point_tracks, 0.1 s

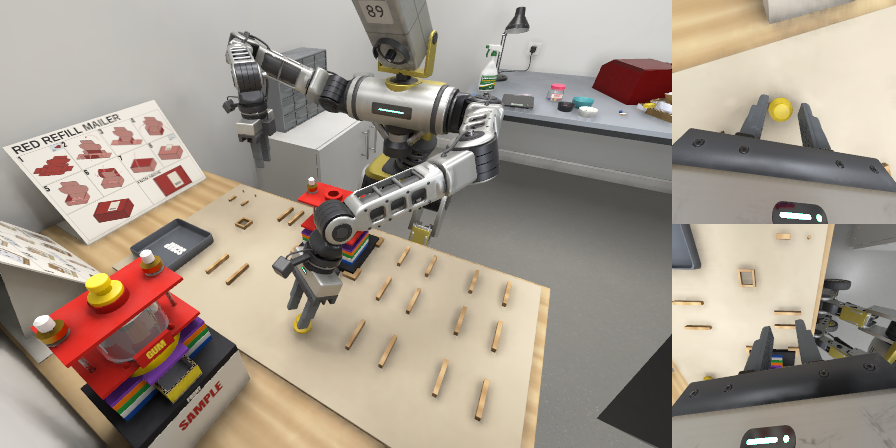R -197 -173 853, 3 78 62, 29 -60 75, 30. L -73 173 613, -34 84 41, -48 -53 70, 40. Base. Camera 1398, -3 -78 -62
0: (253.9, 114.7, 0.778)
1: (258.0, 163.2, 0.834)
2: (266.4, 154.9, 0.871)
10: (317.3, 263.0, 0.564)
11: (291.6, 301.0, 0.634)
12: (303.9, 323.5, 0.592)
base: (0.000, 0.000, 0.000)

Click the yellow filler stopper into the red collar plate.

0: (254.0, 114.8, 0.778)
1: (258.0, 163.3, 0.834)
2: (266.5, 155.0, 0.871)
10: (318.8, 269.5, 0.576)
11: (293.5, 306.1, 0.646)
12: (305.6, 328.5, 0.604)
